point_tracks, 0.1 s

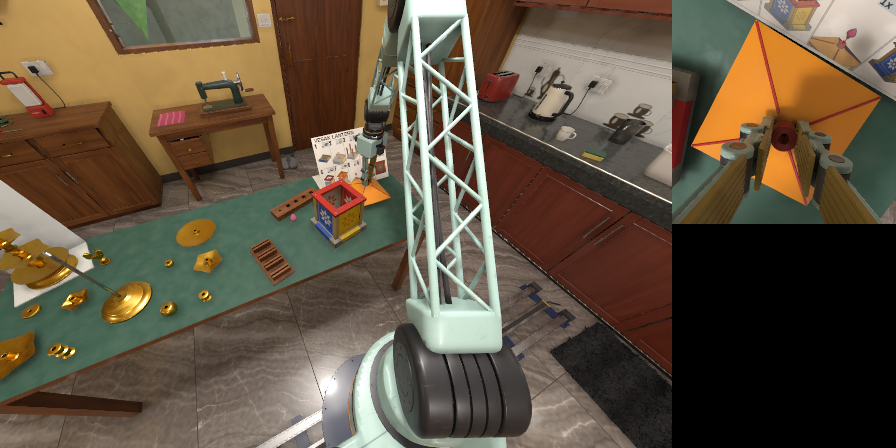R 157 -223 1134, 0 66 75, 69 -54 47, 25. Camera 1585, 0 -66 -75
0: (368.7, 158.1, 1.043)
1: (363.2, 180.9, 1.123)
2: (368.8, 176.9, 1.144)

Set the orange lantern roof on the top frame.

0: (370.1, 147.4, 1.003)
1: (365.8, 170.9, 1.088)
2: (368.6, 169.0, 1.098)
